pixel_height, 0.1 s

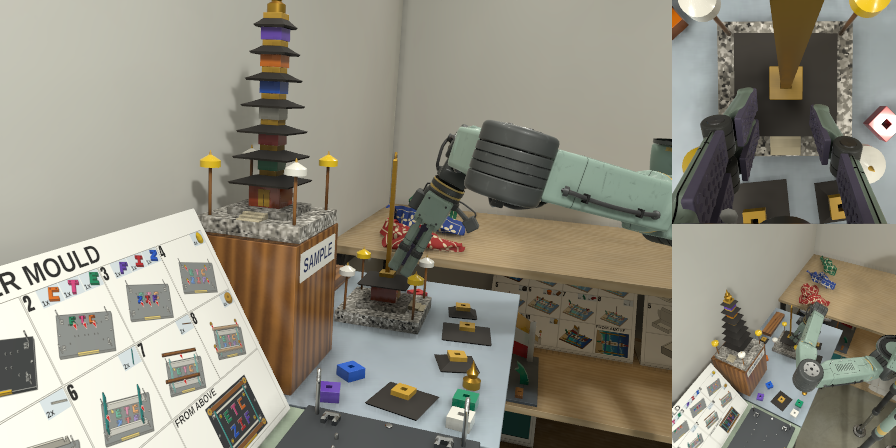R 150 311 1144, -39 91 13, 30 0 95, 40. Base. Camera 427, 1 21 98, 100 -5 0

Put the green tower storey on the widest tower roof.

R428249145499500495504 B500500500
